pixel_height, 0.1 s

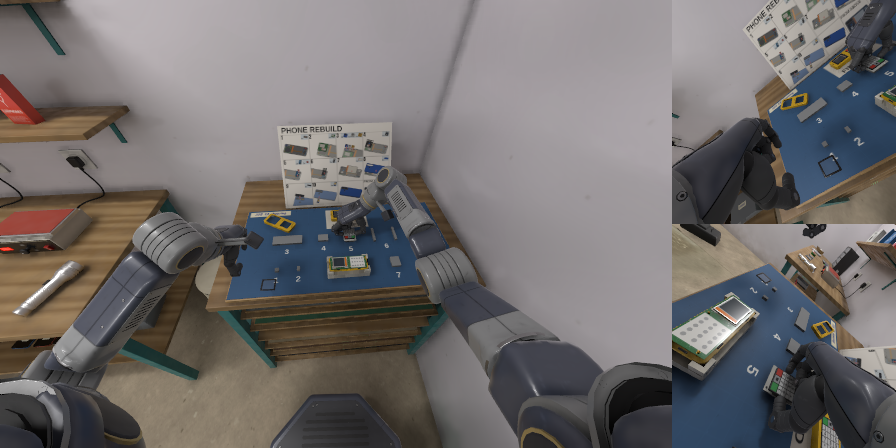R 45 583 501, 0 100 -1, -100 0 -8, 22, tips 17 21 107, 17 71 108, 6 43 69, -10 40 61, -21 40 55. L -229 460 317, 0 100 0, 8 0 -100, 25, tips 17 -19 106, 17 -75 108, 6 -44 74, -9 -40 66, -21 -39 59. Base. Camera 606, 0 72 69, 100 0 0

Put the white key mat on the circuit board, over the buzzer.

R348231044501507500485t500505499i500495499m500500497r500501497l500500498 L242258146500500500501t500500500i500500500m500500499r500500500l500500500 B500500500
